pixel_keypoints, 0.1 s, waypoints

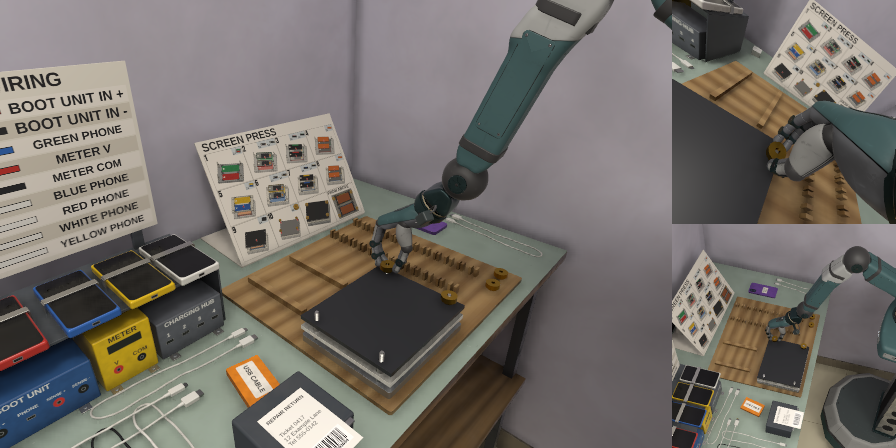R 104 77 885, -13 93 35, -68 -34 65, 21, tips 14 25 124, 24 62 125, 6 61 125. Base. Camera 563, 1 -89 -46

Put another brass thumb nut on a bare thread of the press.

R569474509554561505546551497t503514497i499495499m500496499
